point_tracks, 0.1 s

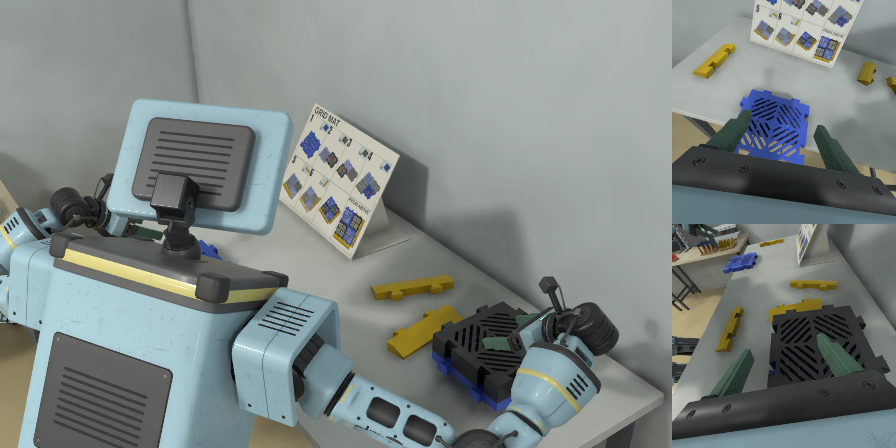R 330 208 1586, -53 13 84, 76 -37 54, 89. L -450 8 1959, 66 21 72, 62 39 -68, 88. Base. Camera 1978, -3 -86 -51
0: (552.0, 329.3, 1.486)
1: (486.9, 343.2, 1.557)
2: (523.1, 318.6, 1.615)
10: (103.3, 215.1, 1.872)
11: (157.4, 235.1, 1.922)
12: (136.3, 217.6, 1.995)
base: (0.000, 0.000, 0.000)

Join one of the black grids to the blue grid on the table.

0: (571.1, 347.5, 1.484)
1: (506.5, 360.2, 1.561)
2: (544.6, 336.7, 1.615)
10: (103.8, 213.3, 1.870)
11: (157.9, 233.3, 1.920)
12: (136.9, 215.9, 1.993)
